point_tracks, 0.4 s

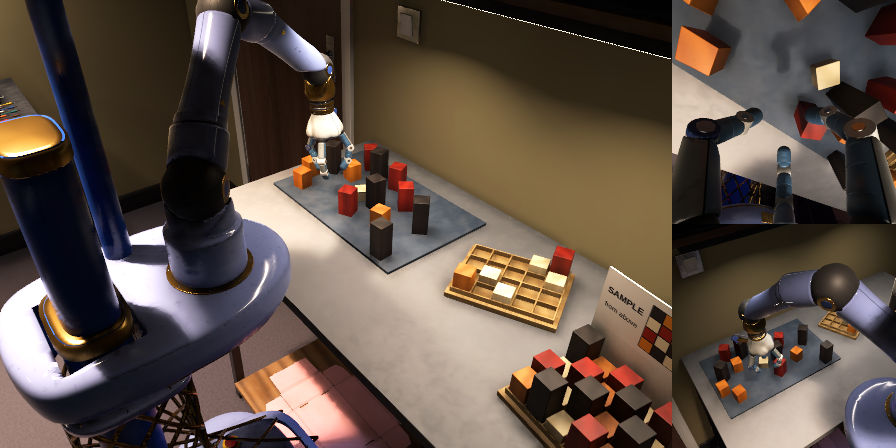R -17 -143 1446, 10 87 49, 73 27 -63, 56, tips 0 -36 146, 31 18 146, -31 18 146. Base. Camera 817, -2 -82 -57
0: (323.0, 121.9, 1.388)
1: (317.7, 163.9, 1.470)
2: (339.3, 170.0, 1.422)
3: (0.000, -0.036, 0.146)
4: (0.031, 0.018, 0.146)
5: (-0.031, 0.018, 0.146)
base: (0.000, 0.000, 0.000)

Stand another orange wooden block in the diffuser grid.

0: (300.0, 113.7, 1.454)
1: (297.4, 154.4, 1.537)
2: (316.4, 160.0, 1.486)
3: (0.000, -0.035, 0.146)
5: (-0.032, 0.017, 0.146)
